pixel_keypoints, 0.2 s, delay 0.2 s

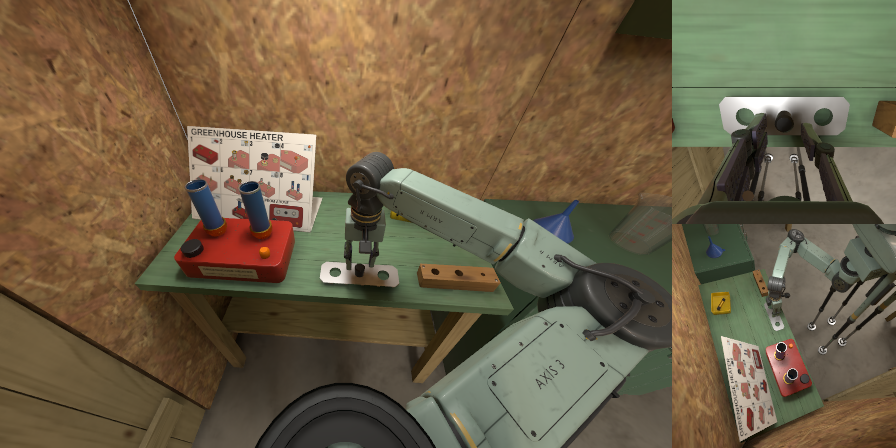R 62 91 611, 0 74 68, 100 6 -6, 44. Base. Head 5 43. Camera 1353, 0 -74 -68

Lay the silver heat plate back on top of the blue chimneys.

R527504509511553508536556508 B500500500
